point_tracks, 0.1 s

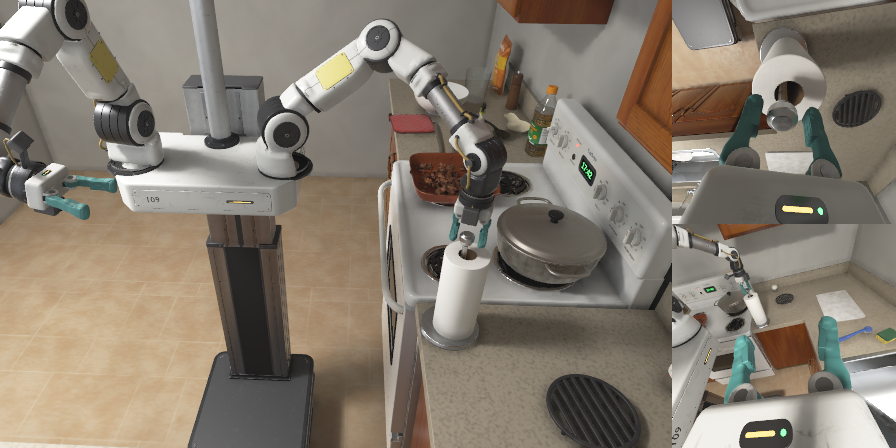R -380 -42 774, 97 23 2, -10 52 -85, 72. L 283 28 1048, -1 81 59, 91 25 -33, 45. Camera 1838, 0 -81 -59
0: (20.5, 179.0, 0.772)
1: (109.5, 183.4, 0.813)
2: (79.2, 210.8, 0.735)
10: (476.9, 188.6, 0.977)
11: (482.3, 240.0, 1.037)
12: (452.0, 232.1, 1.059)

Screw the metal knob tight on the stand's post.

0: (20.1, 179.3, 0.772)
1: (109.1, 183.5, 0.813)
2: (78.7, 211.0, 0.735)
10: (475.6, 188.5, 0.976)
11: (481.1, 240.0, 1.036)
12: (450.8, 232.1, 1.058)
